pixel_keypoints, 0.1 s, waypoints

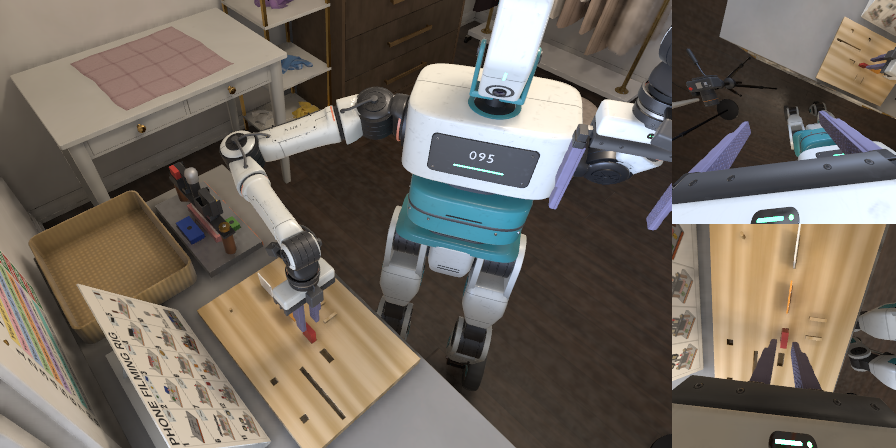R -64 222 1082, 1 66 75, 76 -49 42, 27. L 403 -23 708, 1 67 75, -95 -23 22, 128. Base. Camera 1052, -1 -67 -75

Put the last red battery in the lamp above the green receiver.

R469602508463654507479636507 L802382500 B500500500
